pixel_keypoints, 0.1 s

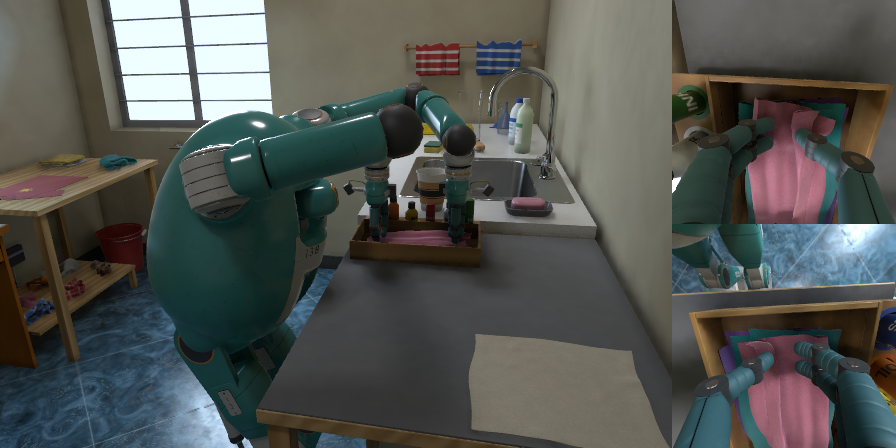R 104 25 1318, 4 92 40, 24 -40 89, 22, tips 0 -20 146, 12 19 147, -12 19 147. L 291 26 1283, 6 91 40, -24 40 -88, 22, tips 0 20 145, 12 -19 147, -12 -19 147. Base. Camera 524, -4 -94 -35

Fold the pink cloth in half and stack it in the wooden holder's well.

R540446500539518502542510497t500500500i500500500m500500500 L619446500617522498618509503t500500500i500500500m500500500 B500500500
